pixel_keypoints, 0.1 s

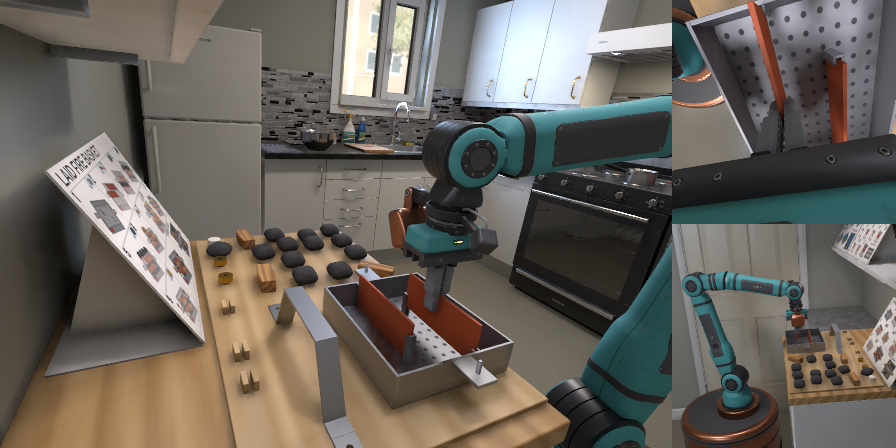R 151 118 541, -7 94 32, -91 7 -41, 4. Camera 355, 7 -94 -32

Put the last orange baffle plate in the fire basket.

R608521513600627510590631514
